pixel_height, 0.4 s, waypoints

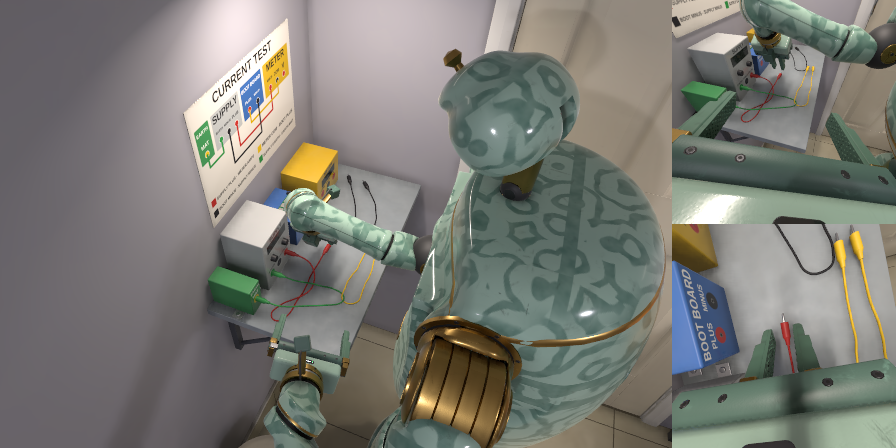R -30 937 850, 19 89 41, 91 -1 -41, 23. L -44 804 499, 9 32 94, 96 21 -17, 110. Base. Camera 993, 0 72 69, 100 0 0

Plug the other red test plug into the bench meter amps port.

R325247016499483500503 L313329190 B500500500
